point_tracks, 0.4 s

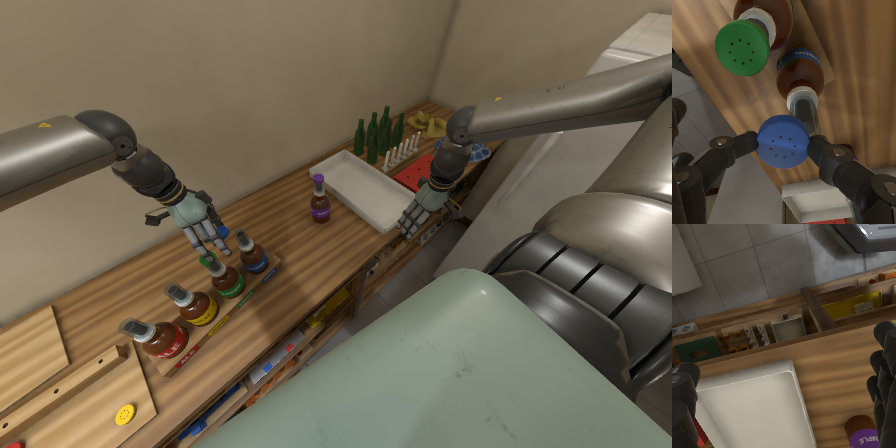R 268 -13 715, 1 61 79, -85 42 -31, 126, tips 0 -75 145, 23 74 147, 0 74 147, -23 74 147. L -316 19 623, 23 54 81, -30 -75 59, 33, tips 0 26 144, 23 -78 145, 0 -25 146, -23 -78 145. Base. Camera 1656, 0 -61 -79
0: (434.5, 191.1, 0.620)
1: (438.5, 209.5, 0.738)
2: (403.6, 229.0, 0.693)
3: (0.000, -0.075, 0.145)
4: (0.023, 0.074, 0.147)
5: (0.000, 0.074, 0.147)
6: (-0.023, 0.074, 0.147)
10: (183.8, 202.8, 0.526)
11: (217.7, 222.8, 0.639)
12: (217.7, 238.0, 0.607)
13: (0.000, 0.026, 0.144)
14: (0.023, -0.078, 0.145)
15: (0.000, -0.025, 0.146)
16: (-0.023, -0.078, 0.145)
base: (0.000, 0.000, 0.000)

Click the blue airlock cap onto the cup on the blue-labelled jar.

0: (434.6, 191.2, 0.620)
1: (438.6, 209.5, 0.738)
2: (403.7, 229.1, 0.693)
10: (203.5, 194.1, 0.552)
11: (233.3, 216.0, 0.660)
12: (233.9, 226.3, 0.638)
13: (0.000, -0.016, 0.119)
15: (0.000, 0.034, 0.100)
16: (-0.023, -0.079, 0.145)
